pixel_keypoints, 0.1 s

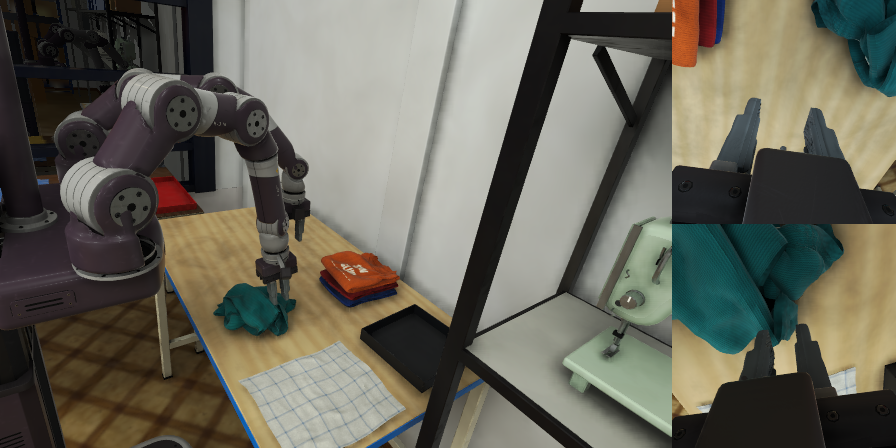R -151 193 1043, 0 88 48, 83 -26 49, 23. L -137 42 1178, -10 90 42, -82 16 -54, 43. Base. Camera 711, 11 -91 -41

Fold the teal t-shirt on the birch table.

R440552503 L456464500 B500500500
